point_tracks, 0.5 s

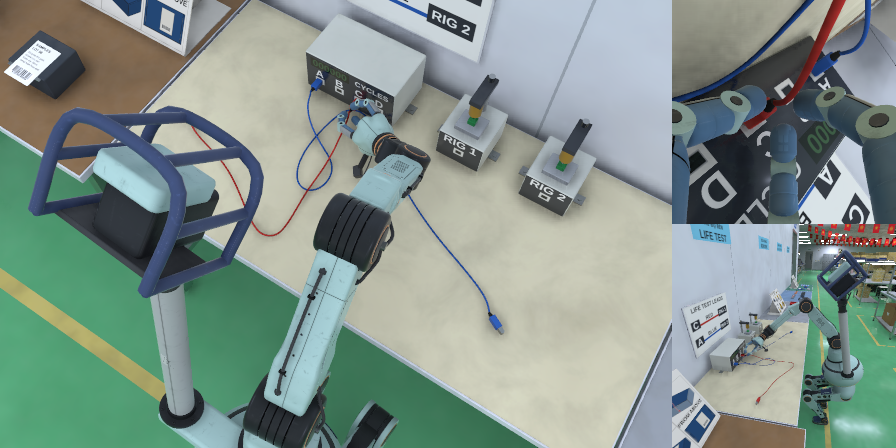R 36 -250 1586, -43 -54 72, -48 -54 -69, 19, tips 0 -21 147, 13 8 147, -14 8 147. Base. Camera 1355, -2 -45 -89
0: (375.8, 136.9, 1.499)
1: (354.6, 118.8, 1.600)
2: (346.7, 107.6, 1.573)
3: (0.000, -0.021, 0.147)
4: (0.013, 0.008, 0.147)
5: (-0.014, 0.008, 0.147)
base: (0.000, 0.000, 0.000)

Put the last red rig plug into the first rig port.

0: (327.9, 132.3, 1.463)
1: (313.1, 118.5, 1.570)
2: (299.5, 111.1, 1.548)
3: (0.000, -0.022, 0.147)
4: (0.014, 0.008, 0.147)
